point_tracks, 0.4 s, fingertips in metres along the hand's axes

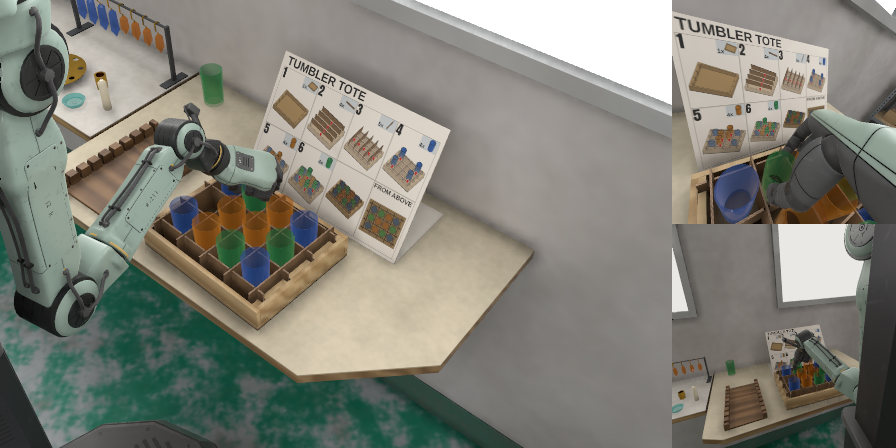R -166 -75 1529, -6 41 91, 100 -2 8, 31, tips 19 21 148, 20 89 150, 8 54 76, -14 51 68. Base. Camera 1160, 3 -70 -72
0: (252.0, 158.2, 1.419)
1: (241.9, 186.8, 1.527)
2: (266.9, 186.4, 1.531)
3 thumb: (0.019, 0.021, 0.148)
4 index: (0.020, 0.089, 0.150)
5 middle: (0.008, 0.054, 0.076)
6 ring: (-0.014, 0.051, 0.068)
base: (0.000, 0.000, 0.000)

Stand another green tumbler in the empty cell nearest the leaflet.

0: (252.1, 160.3, 1.424)
1: (245.8, 188.6, 1.532)
2: (263.4, 188.3, 1.534)
3 thumb: (0.021, 0.031, 0.147)
4 index: (0.021, 0.079, 0.149)
6 ring: (-0.014, 0.052, 0.068)
